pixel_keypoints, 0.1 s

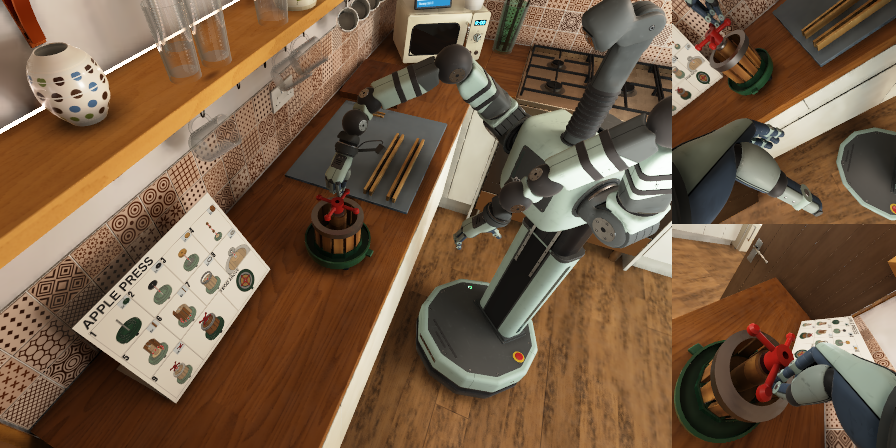R 12 -87 1073, 2 68 73, -54 62 -57, 0, tips 12 35 104, 14 44 106, 6 36 57, -8 34 51. L 382 37 1004, 40 54 74, 91 -13 -40, 81, tips 13 10 103, 18 -89 104, 3 -89 105, -11 -90 102. Base. Camera 941, -1 -66 -75

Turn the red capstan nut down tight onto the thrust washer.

R513410488514458489510464489t501504499i501495499m500500500r500500500 L635482500 B500500500
